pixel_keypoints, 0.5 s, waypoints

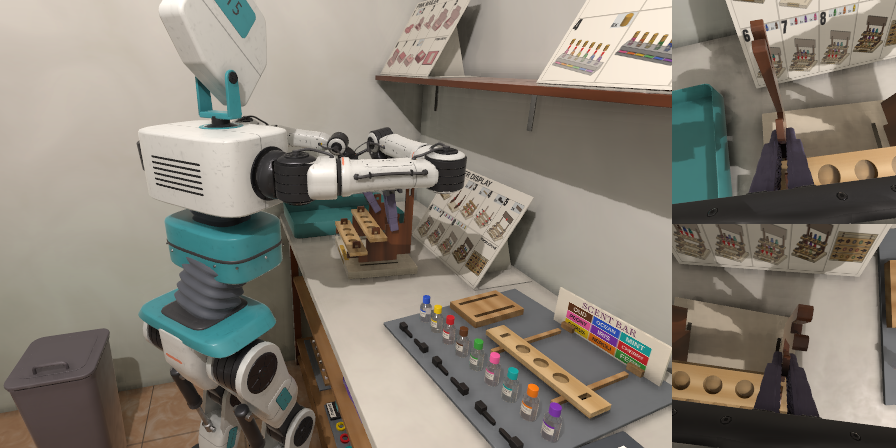R 170 4 1240, 17 91 38, 17 35 -92, 8. L 137 -56 1428, 50 77 39, 17 35 -92, 8. Base. Camera 1407, -1 -93 -36

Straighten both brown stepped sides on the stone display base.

R552445512556500508558503514 L525434511543476514542474507 B500500500
